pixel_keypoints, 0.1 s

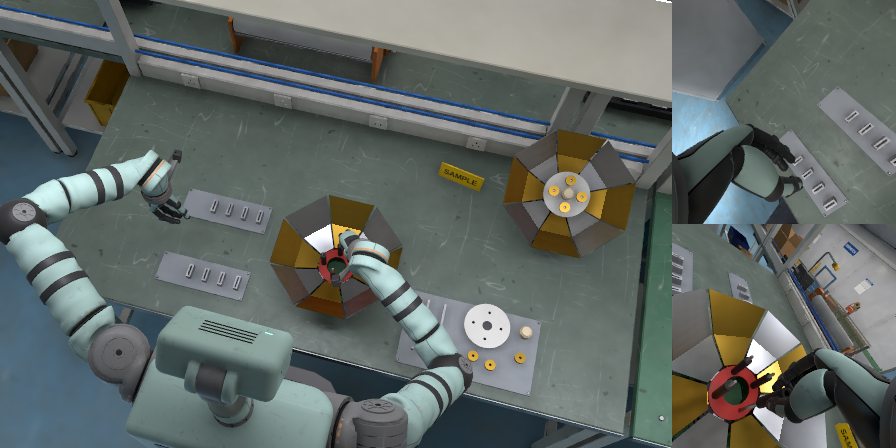R 32 72 1695, 4 41 91, -34 -85 40, 7, tips 13 29 104, 18 48 105, 3 48 105. L -362 -17 1661, 58 48 65, 80 -19 -57, 16, tips 13 -25 105, 20 -54 105, 6 -54 106. Base. Camera 1718, -1 -41 -91

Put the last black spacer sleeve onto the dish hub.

R511517508513551508511541507t500505498i500497499m500498499 L307449500352486499339491501t500500500i500501500m500500500 B500500500
